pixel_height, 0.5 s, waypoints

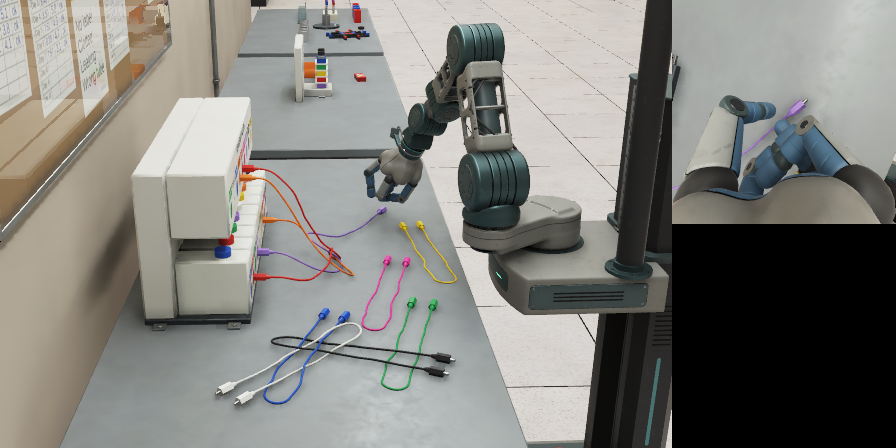R 108 740 2034, -37 86 35, 78 49 -38, 5, tips 0 -28 157, -23 0 94, 0 -4 147, 15 0 121. Base. Camera 789, 0 37 93, 100 1 0

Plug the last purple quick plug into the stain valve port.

R381205030500500500499t500500500i500500503m500500500r503500495 B500500500
